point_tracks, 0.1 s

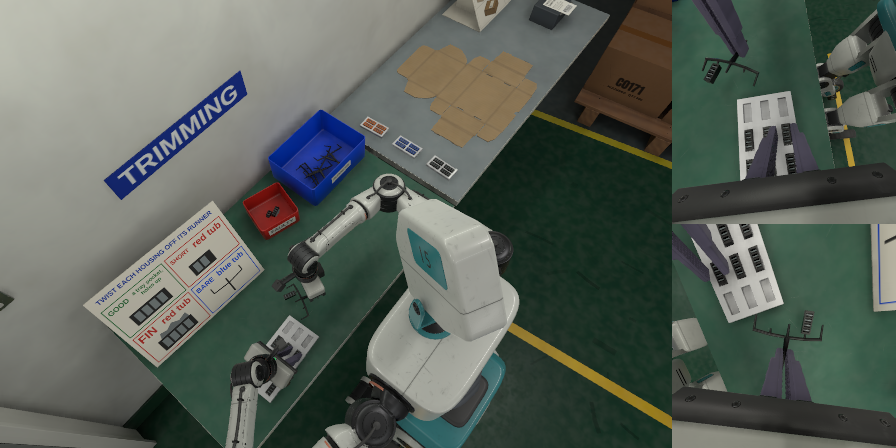R -72 207 1349, 4 48 88, -45 -78 44, 6. L -122 370 1286, 32 8 94, 80 52 -31, 23. Base. Camera 2141, -4 -47 -88
0: (307.2, 277.6, 1.243)
1: (312.8, 296.1, 1.343)
2: (309.1, 288.8, 1.354)
10: (273.3, 361.9, 1.173)
11: (297.9, 357.6, 1.279)
12: (286.3, 348.5, 1.293)
base: (0.000, 0.000, 0.000)

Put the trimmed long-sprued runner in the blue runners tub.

0: (307.2, 277.5, 1.243)
1: (312.4, 295.2, 1.344)
2: (309.6, 289.6, 1.353)
10: (268.3, 349.0, 1.172)
11: (294.0, 347.6, 1.276)
12: (283.3, 337.6, 1.291)
